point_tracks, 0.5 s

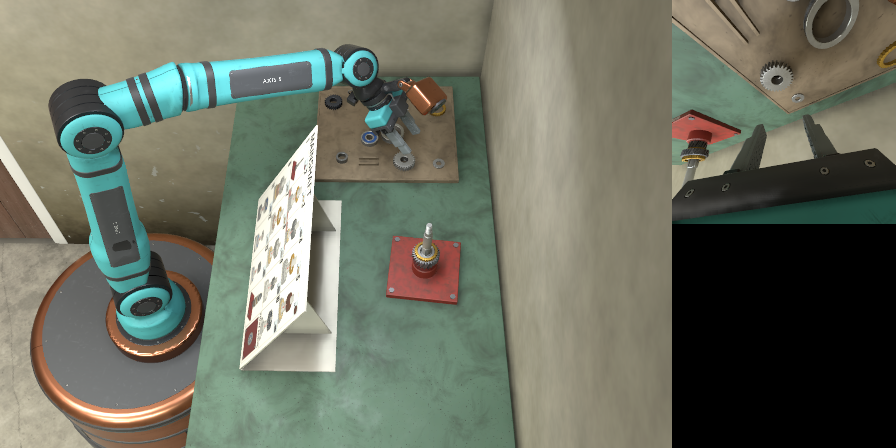R 166 -192 1676, 58 63 52, 38 -77 50, 52. Base. Camera 1399, -4 -56 -83
0: (379.6, 100.2, 1.614)
1: (403.2, 149.6, 1.658)
2: (413.8, 126.9, 1.695)
base: (0.000, 0.000, 0.000)

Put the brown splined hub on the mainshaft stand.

0: (371.9, 91.9, 1.644)
1: (403.0, 132.0, 1.703)
2: (401.2, 108.7, 1.743)
